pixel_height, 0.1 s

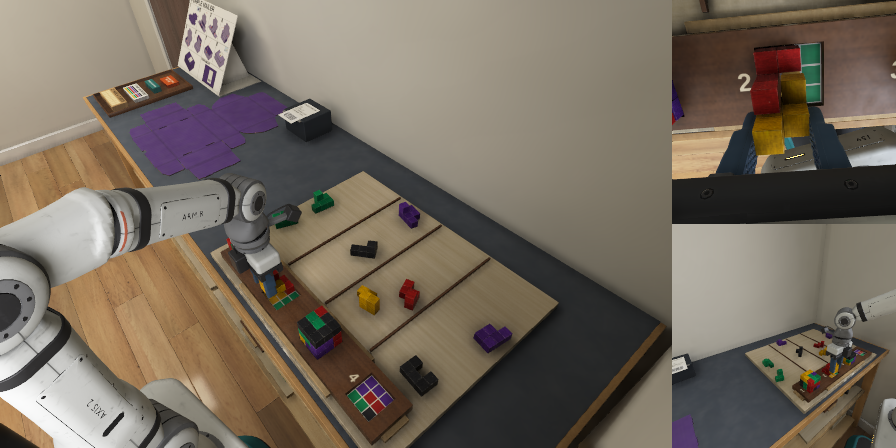R -184 643 518, 0 100 0, 61 0 -79, 37. Camera 725, -4 69 73, 100 6 0

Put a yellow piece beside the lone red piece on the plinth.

R265286068500500500490
